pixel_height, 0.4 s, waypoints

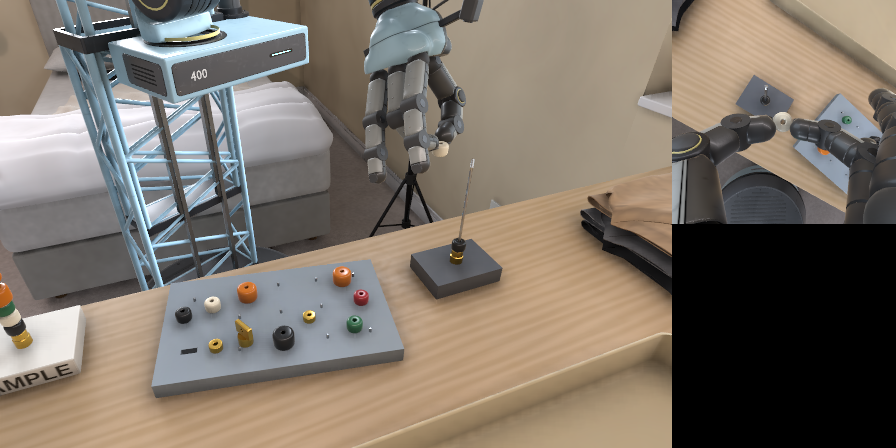R 131 253 555, 32 86 -40, -65 -11 -75, 13, tips 0 -20 158, 30 95 176, 0 16 160, -30 100 175. Camera 466, -1 56 83, 100 2 0

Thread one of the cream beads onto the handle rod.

R458141216499500500487t500506497i500500500m500492496r500499500
